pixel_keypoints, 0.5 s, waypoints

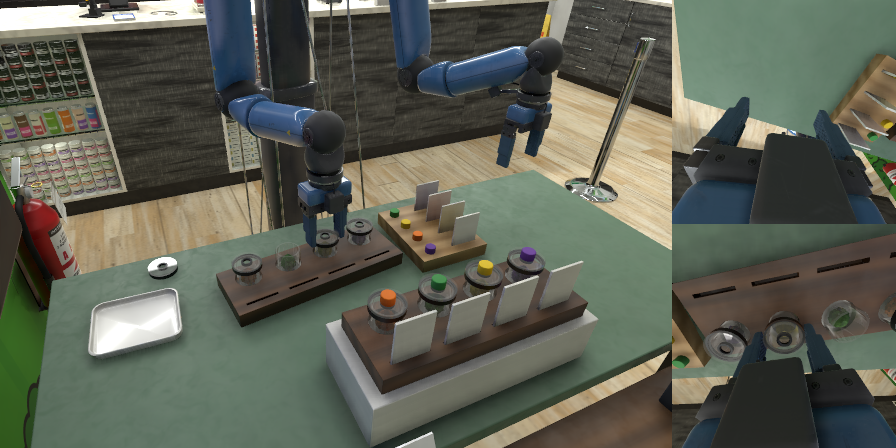R -22 21 917, -1 83 56, -86 28 -43, 56. L 425 -161 1046, -1 83 56, -83 31 -47, 94. Base. Camera 1466, 1 -83 -56

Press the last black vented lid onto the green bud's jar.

R488435497508501502467522492 L692322500 B500500500
